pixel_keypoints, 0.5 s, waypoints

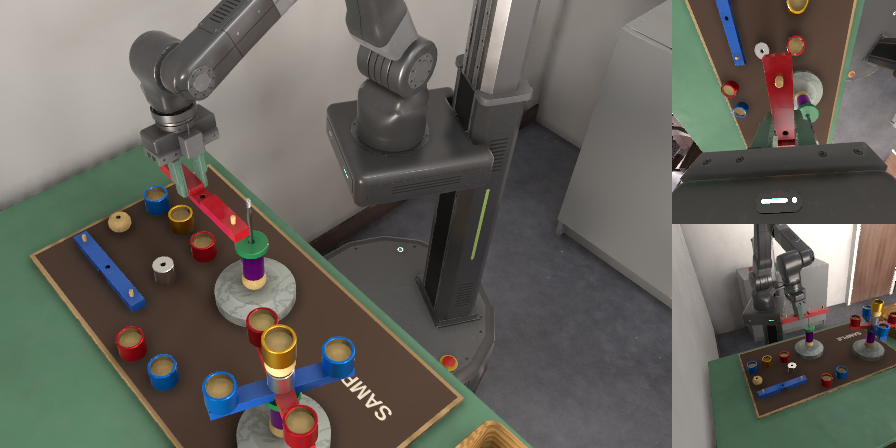R -236 -66 1262, 7 77 64, 76 -46 47, 27. Base. Camera 1147, 2 -69 -73

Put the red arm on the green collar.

R387332489395431494405423485 B499500500
